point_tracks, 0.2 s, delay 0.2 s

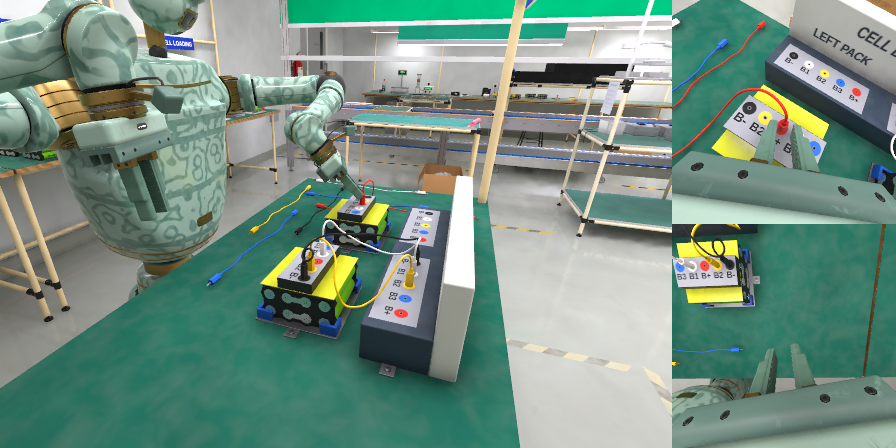R -250 -23 486, 14 91 39, -14 40 -91, 21. L 56 -83 921, 65 69 33, 3 41 -91, 20. Base. Camera 431, 1 -91 -41
0: (120.1, 116.7, 0.439)
1: (161.2, 201.4, 0.504)
2: (143.4, 212.1, 0.467)
10: (326.6, 156.5, 0.881)
11: (357.4, 193.7, 0.902)
12: (356.1, 188.6, 0.939)
base: (0.000, 0.000, 0.000)

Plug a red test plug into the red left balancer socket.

0: (119.7, 116.6, 0.439)
1: (160.9, 201.4, 0.504)
2: (143.1, 212.0, 0.467)
10: (306.7, 130.0, 0.864)
11: (335.7, 170.8, 0.885)
12: (335.8, 166.5, 0.922)
